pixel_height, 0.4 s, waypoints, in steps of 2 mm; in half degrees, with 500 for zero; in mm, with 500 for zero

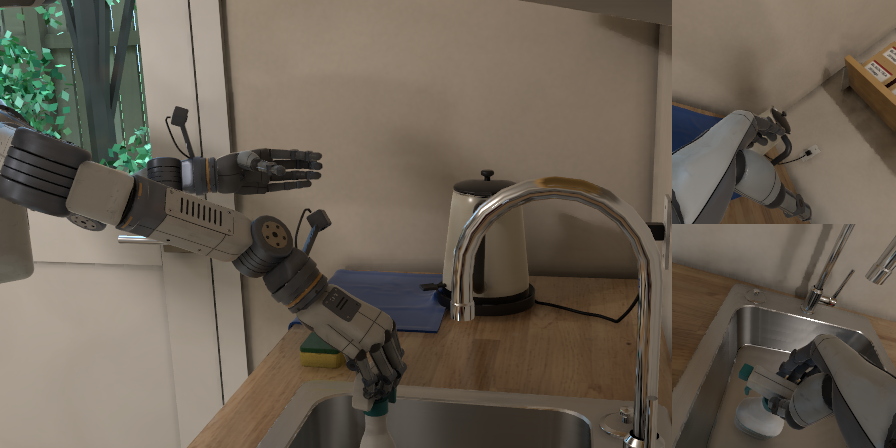R 29 444 995, 18 94 29, 86 0 -50, 18, tips 15 27 124, 21 61 125, 3 61 125, -13 61 121, -28 58 109. L -76 241 1385, 86 0 -52, -52 -1 -86, 92, tips 15 7 125, 21 -101 126, 4 -100 125, -12 -100 122, -27 -99 105. Camera 1443, -1 24 97, 100 5 0

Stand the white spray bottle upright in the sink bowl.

R375374499500500500502t500498500i500502500m500502500r500502500l500503500 L296164601500500500501t500500500i500500500m500500500r500500500l500498500
